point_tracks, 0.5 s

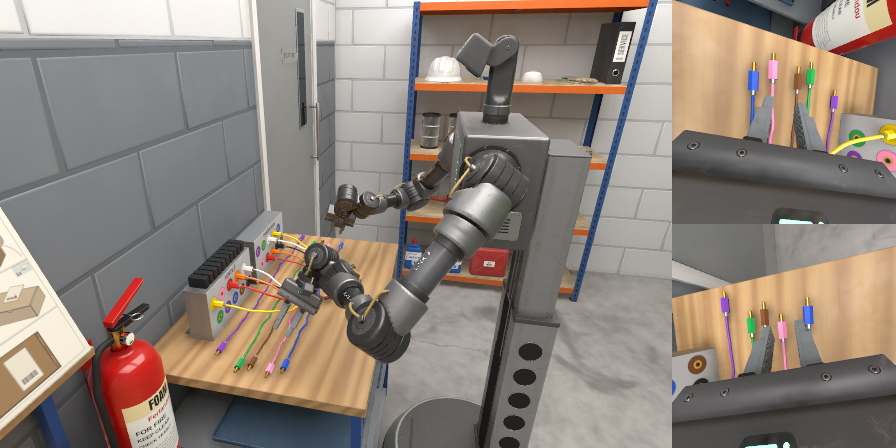R 2 22 1658, -18 57 81, 96 26 3, 27. L -137 272 1084, -49 87 -1, -86 -48 17, 27. Base. Camera 771, 0 -92 -40
0: (341.2, 210.8, 1.561)
1: (329.7, 227.1, 1.657)
2: (341.1, 230.1, 1.658)
10: (304.7, 287.0, 1.085)
11: (274.7, 322.7, 1.088)
12: (289.9, 332.1, 1.080)
base: (0.000, 0.000, 0.000)

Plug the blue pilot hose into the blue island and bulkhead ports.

0: (343.1, 214.7, 1.574)
1: (333.4, 230.2, 1.674)
2: (344.3, 234.2, 1.669)
10: (304.5, 297.6, 1.069)
11: (275.7, 335.8, 1.067)
12: (292.1, 344.0, 1.066)
